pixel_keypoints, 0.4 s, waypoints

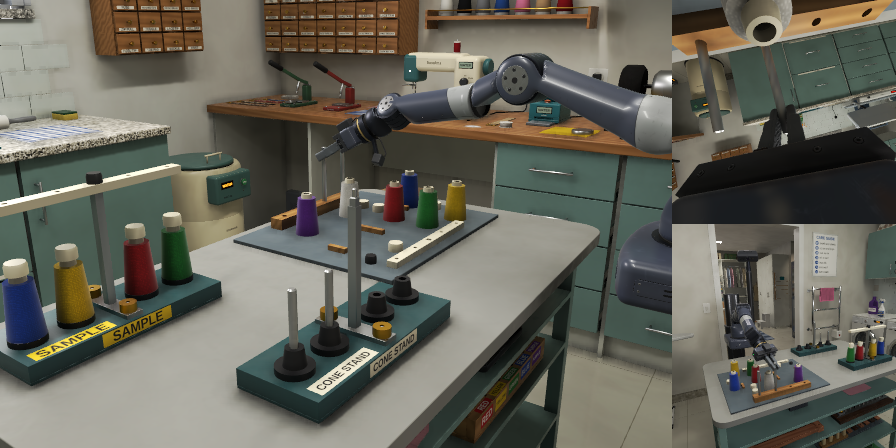R -33 -174 1588, -78 41 48, -39 28 -87, 11. Base. Camera 1274, -1 -95 -31

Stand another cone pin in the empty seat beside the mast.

R524337486487371483484373488 B500500500
